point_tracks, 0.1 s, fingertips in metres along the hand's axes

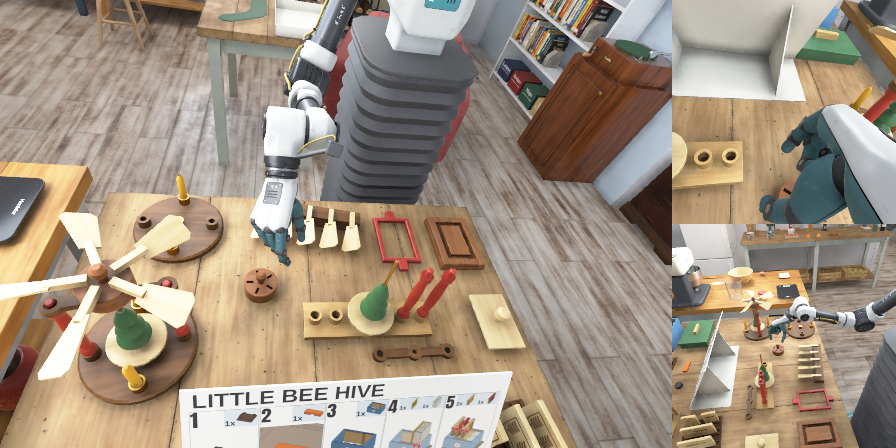R -81 46 694, 18 74 64, -35 66 -66, 32, tips 15 14 124, 15 79 125, 6 43 74, -10 40 66, -21 39 60. Base. Camera 714, 17 -65 -74
0: (275.0, 197.7, 0.616)
1: (298.6, 237.8, 0.711)
2: (287.0, 256.8, 0.676)
3 thumb: (0.015, 0.014, 0.124)
4 index: (0.015, 0.079, 0.125)
5 middle: (0.006, 0.043, 0.074)
6 ring: (-0.010, 0.040, 0.066)
7 little: (-0.021, 0.039, 0.060)
base: (0.000, 0.000, 0.000)

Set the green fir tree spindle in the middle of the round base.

0: (304.9, 214.1, 0.612)
1: (328.4, 251.0, 0.706)
2: (320.4, 271.5, 0.671)
7 little: (-0.021, 0.039, 0.059)
